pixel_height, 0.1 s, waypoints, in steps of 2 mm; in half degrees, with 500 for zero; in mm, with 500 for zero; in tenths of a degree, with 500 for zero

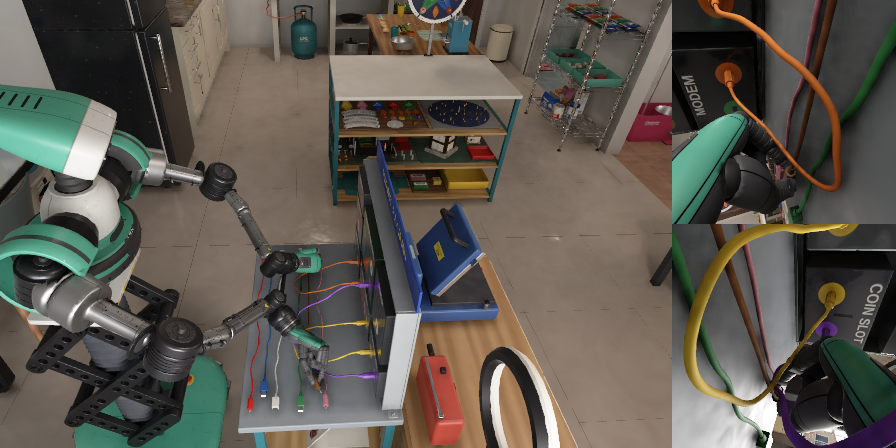R -35 1038 662, 6 64 -77, 100 -3 6, 0, tips 8 42 123, 26 55 126, 6 44 65, -10 41 58, -21 40 52. L -67 1047 1093, -4 65 76, -100 0 -6, 0, tips 12 -36 124, 16 -58 127, 7 -44 65, -9 -41 57, -21 -41 52. Base. Camera 1840, 1 62 78, 100 -2 0

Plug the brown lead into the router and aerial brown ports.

R312380395501499503500t509518493i493481491m500501497r500501498l500500500 L309263395501501501501t505481493i504522491m500499499r500500499l500499499 B500500500
